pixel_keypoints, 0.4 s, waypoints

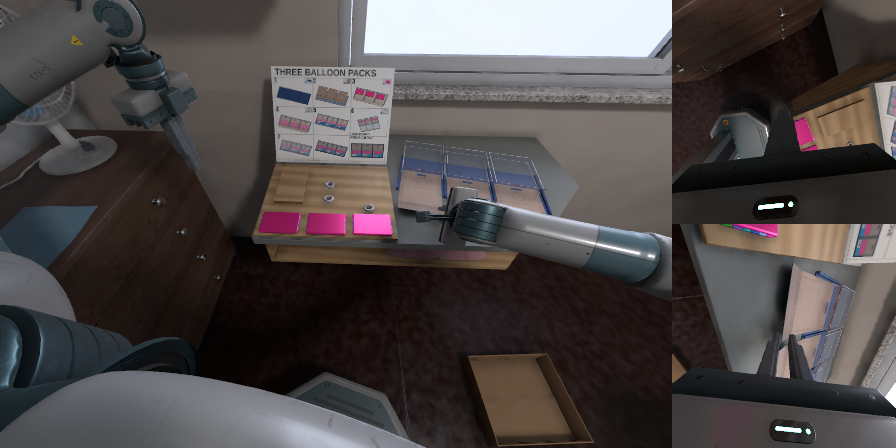R 301 -28 694, 18 -9 98, 18 -98 -12, 16. L -319 -137 551, 0 64 77, 30 -73 61, 0. Base. Head 18 50. Camera 546, 0 -64 -77

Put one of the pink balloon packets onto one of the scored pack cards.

R626478400 L329329500 B500500500
